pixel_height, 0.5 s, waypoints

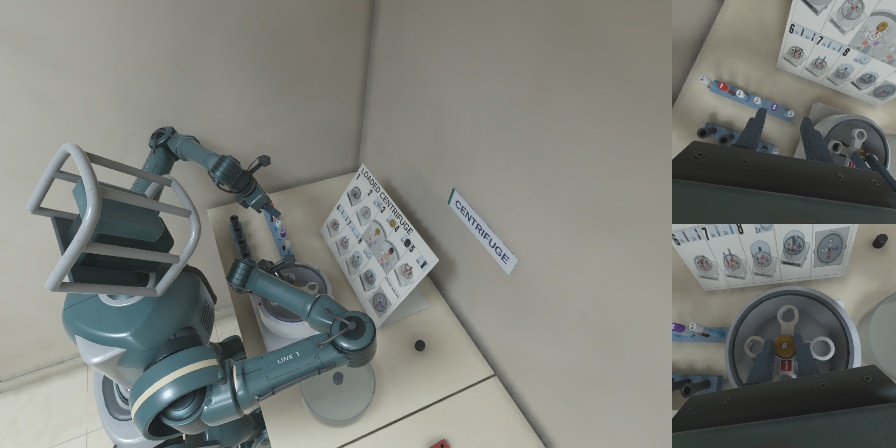R -87 898 570, 48 80 35, 57 1 -82, 28. L -160 799 774, 42 87 26, 54 -1 -84, 48. Base. Camera 1050, 2 75 67, 100 -3 0

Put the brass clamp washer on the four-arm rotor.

R292286152499500500518 L270206251 B500500500
